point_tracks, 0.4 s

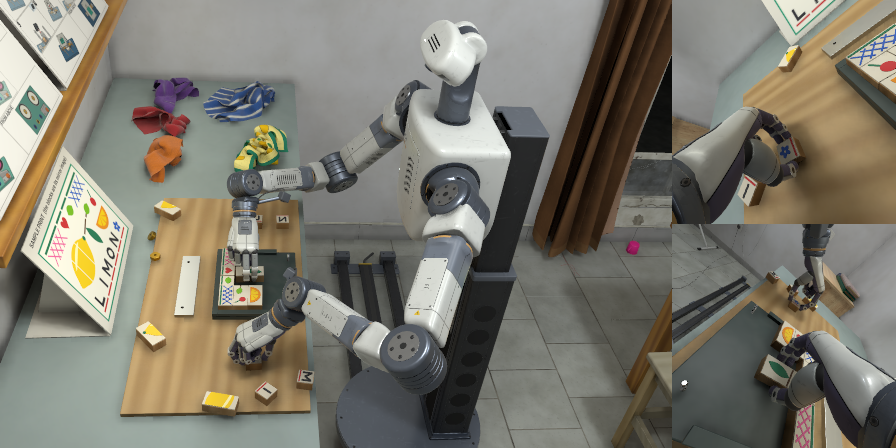R -220 119 1764, -6 86 50, 9 51 -86, 39, tips 15 21 125, 25 75 126, 6 75 125, -10 43 56, -22 42 51. L -186 299 1552, -7 79 61, 98 -4 17, 35, tips 15 -22 124, 24 -72 125, 7 -72 125, -10 -41 66, -21 -39 60. Base. Camera 2029, 7 -79 -61
0: (249.2, 229.2, 1.704)
1: (249.4, 262.9, 1.790)
2: (249.0, 275.9, 1.739)
3: (0.015, 0.021, 0.125)
4: (0.025, 0.075, 0.126)
5: (0.006, 0.075, 0.125)
6: (-0.010, 0.043, 0.056)
7: (-0.022, 0.042, 0.051)
10: (252.8, 317.8, 1.479)
11: (264.8, 354.6, 1.557)
12: (240.4, 356.4, 1.547)
13: (0.015, -0.022, 0.124)
14: (0.024, -0.072, 0.125)
15: (0.007, -0.072, 0.125)
16: (-0.010, -0.041, 0.066)
17: (-0.021, -0.039, 0.060)
base: (0.000, 0.000, 0.000)

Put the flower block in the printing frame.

0: (248.8, 224.9, 1.709)
1: (248.9, 265.2, 1.777)
2: (248.5, 275.0, 1.712)
3: (0.015, 0.015, 0.125)
4: (0.024, 0.079, 0.126)
5: (0.006, 0.079, 0.125)
6: (-0.010, 0.041, 0.063)
7: (-0.021, 0.039, 0.057)
10: (252.6, 317.8, 1.480)
11: (260.2, 354.9, 1.556)
12: (244.8, 356.0, 1.550)
13: (0.019, -0.057, 0.112)
14: (0.021, -0.054, 0.120)
15: (0.005, -0.056, 0.119)
16: (-0.010, -0.041, 0.064)
17: (-0.021, -0.039, 0.058)
